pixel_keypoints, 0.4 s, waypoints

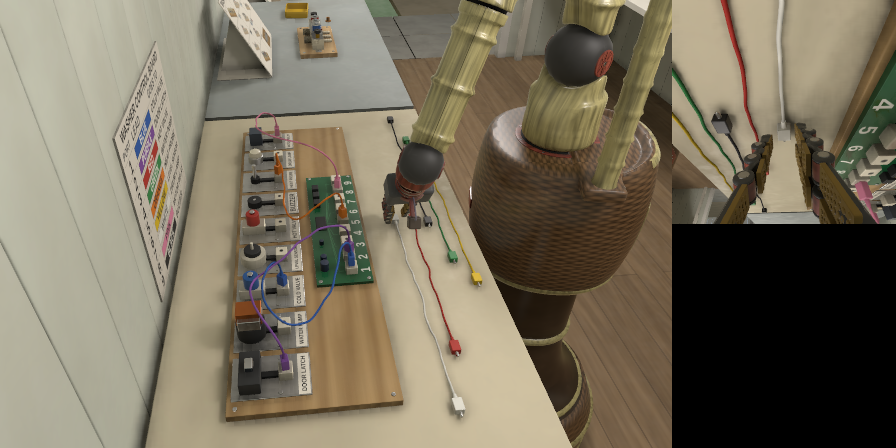R 139 -29 1279, -6 30 95, -99 9 -9, 27. Base. Camera 807, -1 -79 -62

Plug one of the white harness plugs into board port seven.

R568457505569484505549485505 B500500500
